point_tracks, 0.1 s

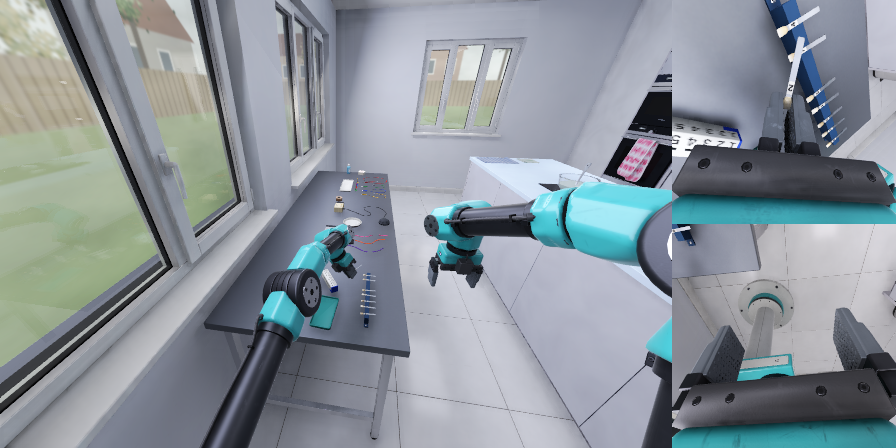R 317 153 652, 0 88 48, 100 3 -5, 94. L 66 208 1000, 53 76 38, 61 -3 -79, 7. Camera 1528, 0 -88 -48
0: (461.6, 242.0, 0.594)
1: (429.2, 277.6, 0.655)
2: (471.6, 279.3, 0.649)
10: (335.5, 252.3, 0.954)
11: (352.7, 272.9, 0.989)
12: (348.5, 272.0, 1.010)

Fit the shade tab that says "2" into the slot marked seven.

10: (332.7, 251.9, 0.957)
11: (350.7, 271.3, 0.995)
12: (347.4, 271.3, 1.009)
